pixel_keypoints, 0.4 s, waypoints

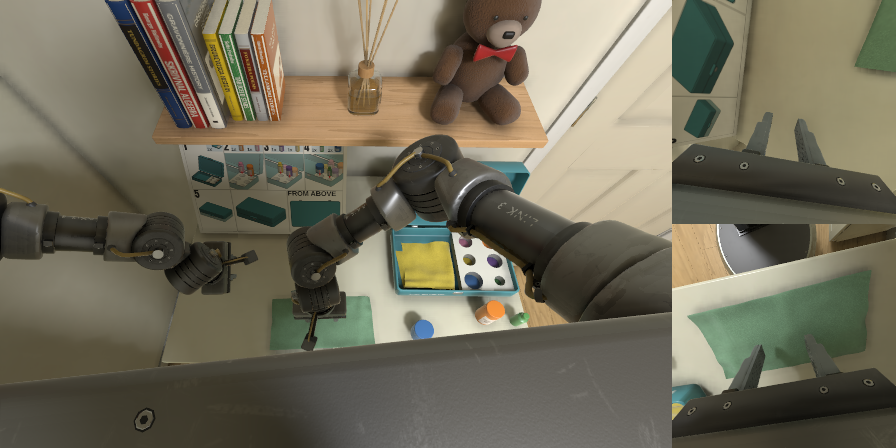R -34 222 760, 0 50 87, -100 3 -1, 56. L -258 107 782, 0 13 99, 3 99 -13, 32. Base. Head -6 60. Camera 1618, 0 -50 -87

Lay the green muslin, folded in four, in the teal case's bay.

R484621543501641537470641537 L377565499395579500395547499 B500500500
